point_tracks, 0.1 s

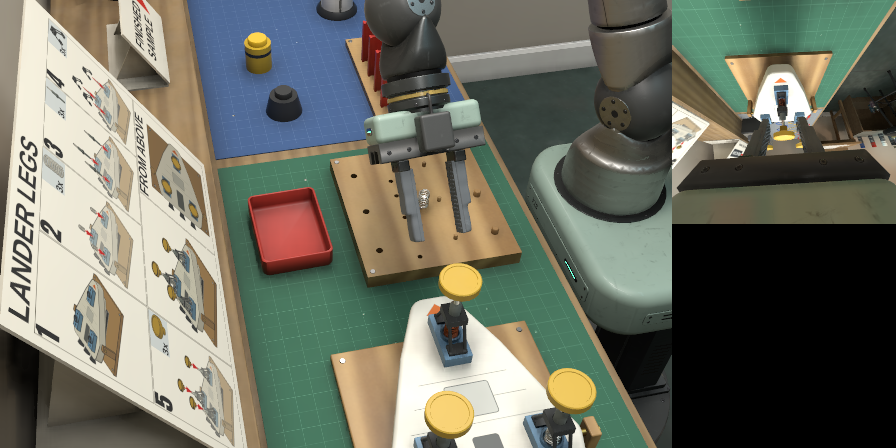R 106 1 853, 18 98 9, 96 -19 19, 40. Camera 796, 1 -69 -72
0: (418.8, 108.7, 0.843)
1: (410.7, 229.8, 0.847)
2: (465.4, 218.8, 0.859)

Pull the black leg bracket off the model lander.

0: (429.1, 131.9, 0.848)
1: (417.8, 252.1, 0.848)
2: (473.4, 242.9, 0.858)
